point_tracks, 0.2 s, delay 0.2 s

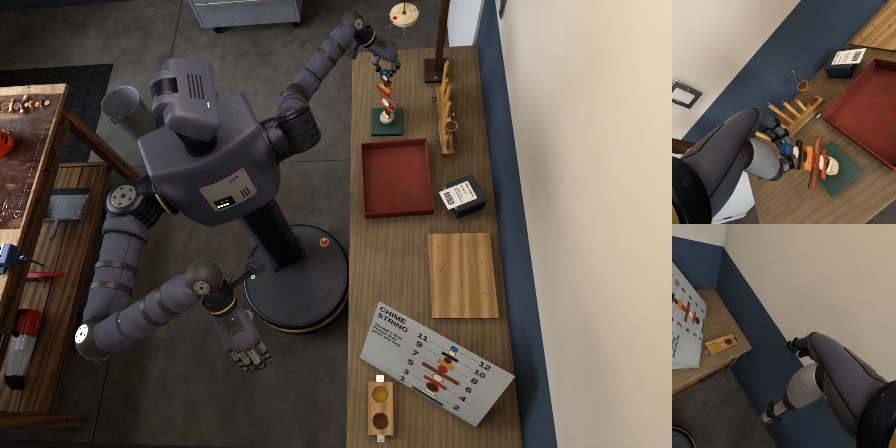R -181 259 1072, 12 38 92, 43 81 -39, 96, tips 15 -12 123, 21 106 124, 4 106 125, -13 107 122, -28 104 102. L 175 -536 1652, 11 38 92, -96 -18 19, 14, tips 17 -32 124, 23 -61 124, 6 -62 125, -10 -41 57, -21 -41 52. Camera 2424, -12 -38 -92
0: (240.3, 326.8, 0.962)
1: (247.2, 313.5, 1.094)
2: (265.5, 359.6, 1.049)
3: (0.015, -0.012, 0.123)
4: (0.021, 0.106, 0.124)
5: (0.004, 0.106, 0.125)
6: (-0.013, 0.107, 0.122)
7: (-0.028, 0.104, 0.102)
10: (384.0, 46.5, 1.541)
11: (379.7, 70.5, 1.655)
12: (389.2, 71.7, 1.648)
13: (0.017, -0.032, 0.124)
14: (0.023, -0.061, 0.124)
15: (0.006, -0.062, 0.125)
16: (-0.010, -0.041, 0.057)
17: (-0.021, -0.041, 0.052)

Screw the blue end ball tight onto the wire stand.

0: (241.2, 326.5, 0.962)
1: (247.9, 313.3, 1.094)
2: (266.1, 359.4, 1.049)
10: (384.4, 46.0, 1.541)
11: (383.1, 69.4, 1.654)
12: (387.0, 72.5, 1.647)
13: (0.014, -0.042, 0.121)
14: (0.022, -0.057, 0.123)
15: (0.006, -0.058, 0.123)
16: (-0.010, -0.043, 0.056)
17: (-0.021, -0.041, 0.051)
